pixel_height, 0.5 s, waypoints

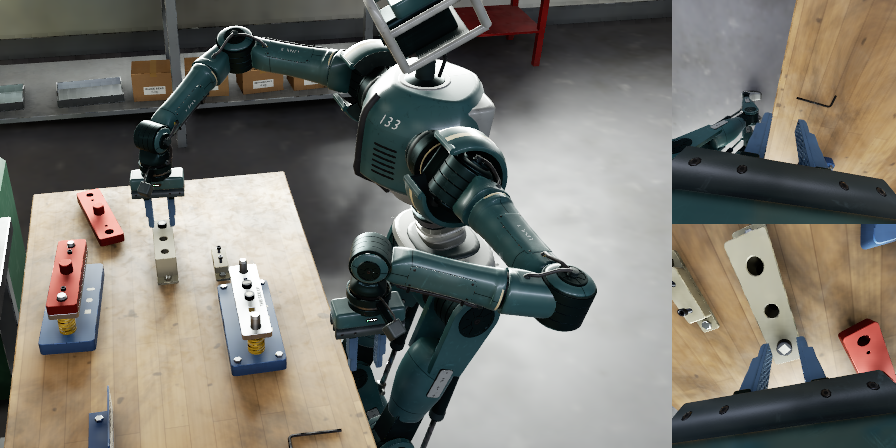R -360 1085 1610, 0 100 1, -99 0 -13, 34. L 70 986 1065, 0 100 1, -98 0 -22, 32. Base. Camera 1154, 1 56 83, 100 -2 0

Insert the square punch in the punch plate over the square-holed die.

R161220066500500500466 L364359168
